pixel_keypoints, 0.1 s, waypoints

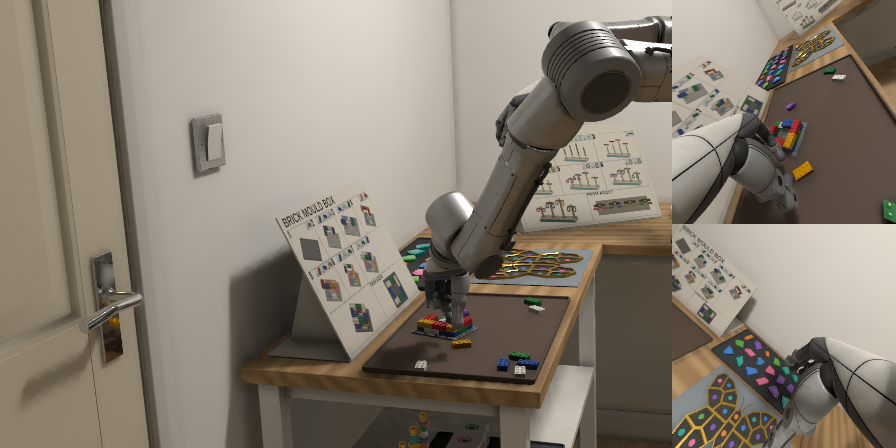R 441 -191 2015, 7 98 19, -97 2 24, 104, tips 9 -10 133, 25 112 135, 7 113 135, -11 113 131. L 203 175 1536, 7 98 19, 13 18 -97, 11, tips 17 -32 122, 18 -70 123, 7 -47 80, -11 -44 72. Camera 528, -6 -98 -19

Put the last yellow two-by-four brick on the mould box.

R690294500719372500664375500 L622562504627665506623659503t499499500i500500500m500500500r500500500
